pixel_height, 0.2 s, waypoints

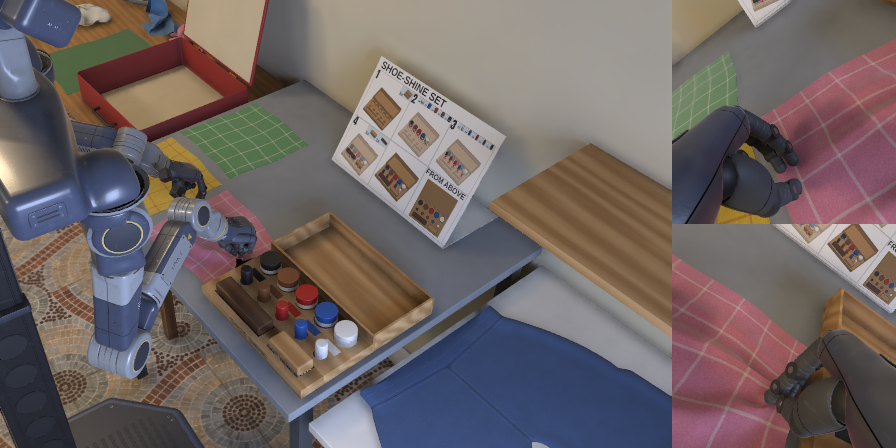R -182 1264 1281, -5 99 10, 79 -2 62, 0, tips 14 47 120, 24 43 123, 6 58 123, -10 43 56, -22 41 51. L -301 1264 1438, 8 99 -8, -78 1 -62, 12, tips 15 -34 125, 24 -60 126, 6 -61 126, -9 -40 66, -22 -39 60. Base. Camera 1290, 3 67 74, 100 -4 0

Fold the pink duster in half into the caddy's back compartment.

R234248033t504514493i495492496m500493497r500500500l500500500 L190202032t500499500i500500500m500501500r500500500l500500500 B500500500
